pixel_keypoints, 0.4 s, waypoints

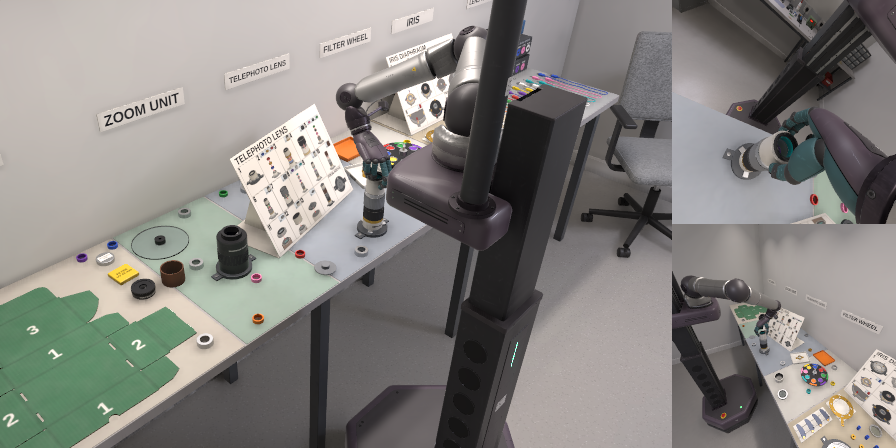R 111 -126 1744, -3 82 57, 59 47 -65, 49, tips 15 16 125, 24 80 126, 7 80 126, -10 40 66, -21 39 59. Base. Camera 1056, 3 -82 -57

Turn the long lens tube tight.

R541374500533426497544438503t502527493i499482497m499483495r500500496l501501496 B500500500
